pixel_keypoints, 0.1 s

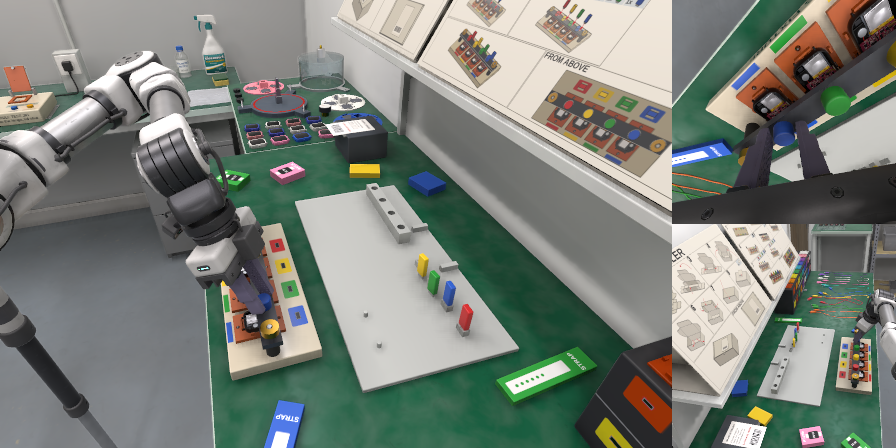R -110 105 585, 36 79 50, 21 -59 78, 26. Base. Camera 506, -2 -80 -59

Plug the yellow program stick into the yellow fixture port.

R377497485414613487425579488
